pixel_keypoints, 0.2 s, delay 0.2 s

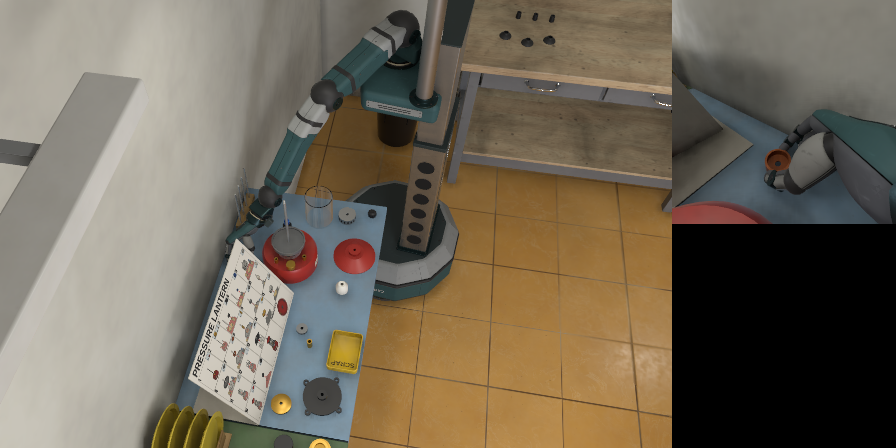R -303 126 2054, 7 96 26, -99 9 -6, 20, tips 16 22 124, 16 70 125, 6 44 70. Base. Camera 1763, 0 -58 -81

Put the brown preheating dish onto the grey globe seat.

R404479474413535474405535474t500507499i500494499m500500495 B500500500
